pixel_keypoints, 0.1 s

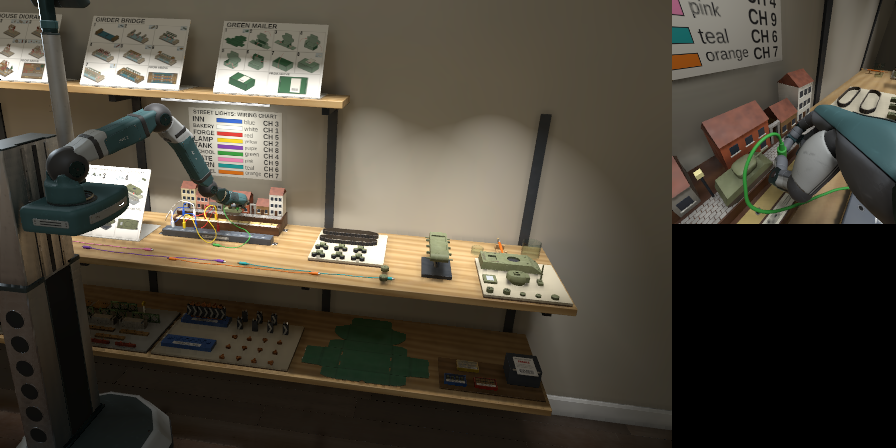R -424 -70 2217, -15 45 88, 98 -8 21, 2, tips 18 34 106, 19 57 108, 7 45 63. Base. Camera 822, 4 -94 -35

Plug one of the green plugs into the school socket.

R401464506401484506403483505t501508497i501493496m500500500 B500500500
